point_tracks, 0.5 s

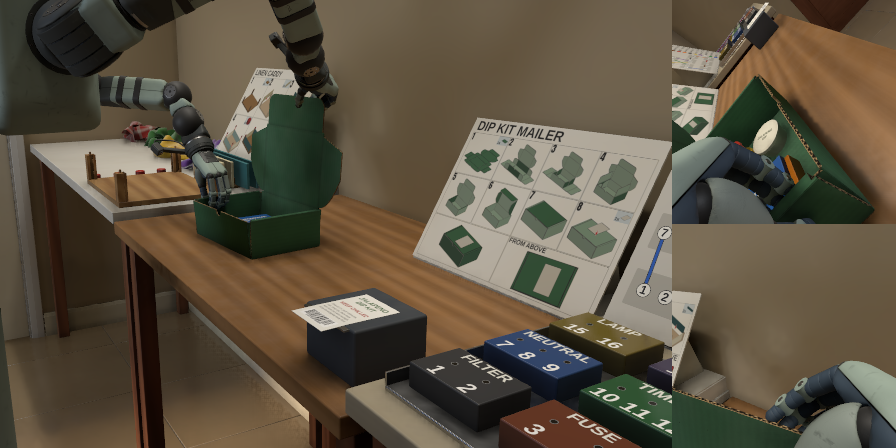R -60 -253 1430, -43 46 78, 78 -24 57, 21, tips 13 21 105, 18 55 106, 4 56 105, -10 57 102. L -277 -44 1521, 3 98 20, -64 -13 76, 12, tips 13 -27 104, 17 -51 105, 3 -52 106, -11 -53 102. Base. Camera 1198, 0 -97 -25
0: (330.6, 63.9, 1.336)
1: (298.0, 102.3, 1.418)
2: (314.2, 99.5, 1.441)
3: (0.013, 0.021, 0.105)
4: (0.018, 0.055, 0.106)
5: (0.004, 0.056, 0.105)
6: (-0.010, 0.057, 0.102)
10: (205.5, 148.6, 1.497)
11: (205.8, 202.3, 1.533)
12: (213.2, 203.9, 1.509)
13: (0.013, -0.027, 0.104)
14: (0.017, -0.051, 0.105)
15: (0.003, -0.052, 0.106)
16: (-0.011, -0.053, 0.102)
base: (0.000, 0.000, 0.000)

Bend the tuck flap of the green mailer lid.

0: (330.7, 63.9, 1.336)
1: (301.6, 101.7, 1.423)
2: (311.0, 100.1, 1.436)
3: (0.013, 0.029, 0.105)
4: (0.018, 0.043, 0.106)
5: (0.003, 0.046, 0.105)
6: (-0.010, 0.047, 0.102)
10: (205.6, 148.6, 1.497)
11: (207.2, 202.6, 1.528)
12: (211.8, 203.6, 1.513)
13: (0.015, -0.046, 0.097)
14: (0.017, -0.040, 0.101)
15: (0.003, -0.046, 0.102)
16: (-0.010, -0.045, 0.102)
